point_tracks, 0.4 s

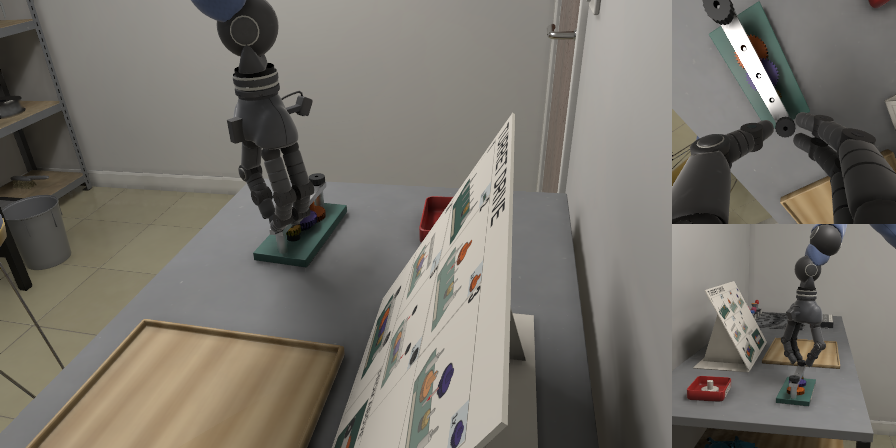R -89 -19 837, 8 88 48, 62 33 -71, 27, tips 0 -25 177, 15 24 178, -15 24 178. Base. Camera 1282, -8 -87 -48
0: (263.3, 133.0, 0.780)
1: (266.5, 205.1, 0.853)
2: (283.8, 214.9, 0.820)
3: (0.000, -0.025, 0.177)
4: (0.015, 0.024, 0.178)
5: (-0.015, 0.024, 0.178)
base: (0.000, 0.000, 0.000)

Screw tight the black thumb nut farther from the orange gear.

0: (263.5, 133.8, 0.779)
1: (263.9, 210.0, 0.841)
2: (286.7, 211.3, 0.831)
3: (0.000, -0.019, 0.177)
4: (0.015, 0.019, 0.178)
5: (-0.015, 0.019, 0.178)
